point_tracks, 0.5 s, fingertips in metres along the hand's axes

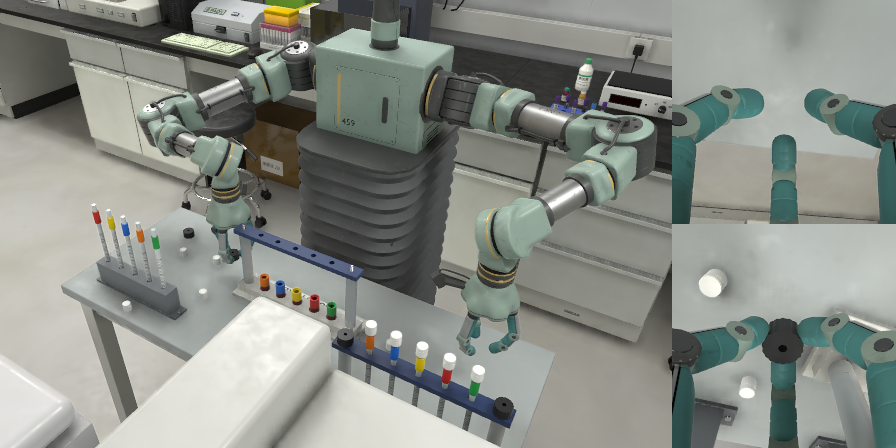R -231 65 1259, -1 82 57, 75 38 -54, 21, tips 0 -20 146, 16 10 146, -16 8 146. L 255 208 990, -1 82 57, -13 -57 81, 31, tips 0 24 147, 21 -12 147, -20 -12 147. Base. Camera 831, 1 -82 -57
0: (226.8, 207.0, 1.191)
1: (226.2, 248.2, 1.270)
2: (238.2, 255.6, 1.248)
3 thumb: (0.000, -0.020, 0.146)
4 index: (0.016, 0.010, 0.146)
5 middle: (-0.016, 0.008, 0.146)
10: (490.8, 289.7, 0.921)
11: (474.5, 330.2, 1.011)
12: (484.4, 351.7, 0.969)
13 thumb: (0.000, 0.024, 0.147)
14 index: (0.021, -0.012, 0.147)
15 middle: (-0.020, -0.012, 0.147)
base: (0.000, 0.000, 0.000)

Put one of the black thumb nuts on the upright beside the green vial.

0: (223.7, 150.2, 1.108)
1: (224.9, 199.6, 1.182)
2: (234.3, 203.5, 1.169)
3 thumb: (0.000, -0.010, 0.142)
4 index: (0.004, 0.002, 0.139)
5 middle: (-0.002, 0.002, 0.139)
10: (490.9, 289.6, 0.921)
11: (474.6, 330.2, 1.011)
12: (484.5, 351.7, 0.969)
13 thumb: (0.000, 0.023, 0.147)
14 index: (0.020, -0.012, 0.147)
